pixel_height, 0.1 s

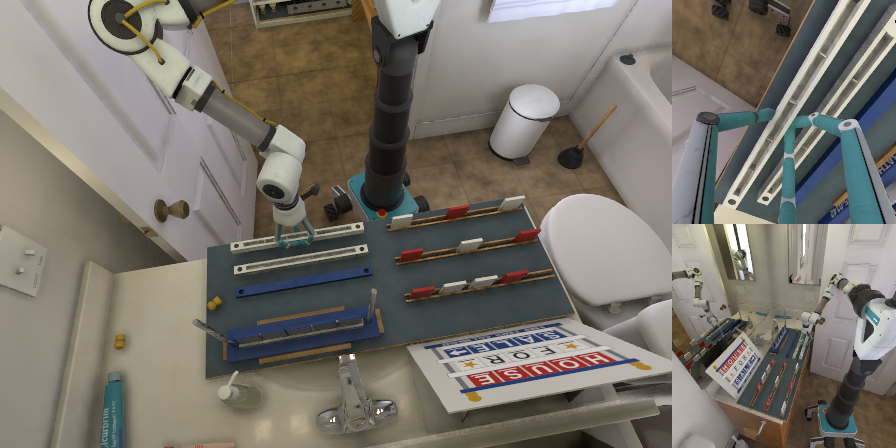R -148 894 436, -1 100 0, 16 0 -99, 15, tips 0 -19 197, 4 11 195, -3 11 194. Base. Camera 945, -4 88 47, 100 5 0

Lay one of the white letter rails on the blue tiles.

R294236105500500500544t500545479i460468471m538469473 B500500500
